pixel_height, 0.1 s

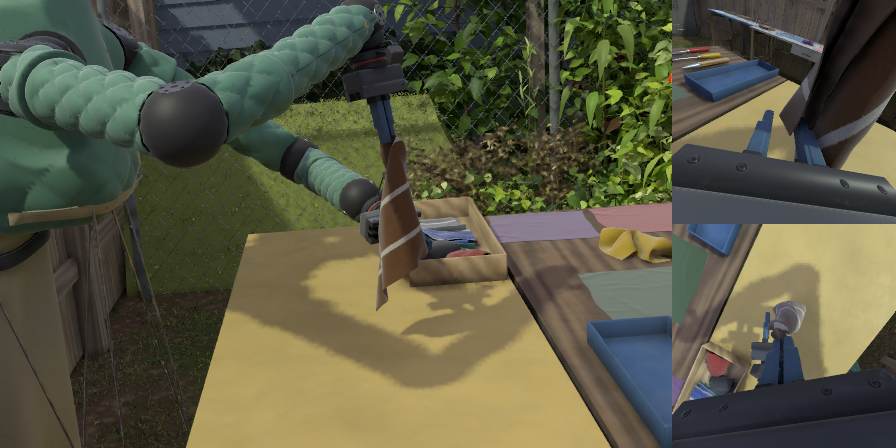R 69 293 1605, 16 97 -17, -72 0 -69, 2. L 113 501 1603, 47 24 -85, -87 0 -48, 28. Base. Camera 679, -2 27 96, 100 8 0

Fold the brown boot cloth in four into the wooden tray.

R386135386500500500499 L416241184500500500500 B500500500
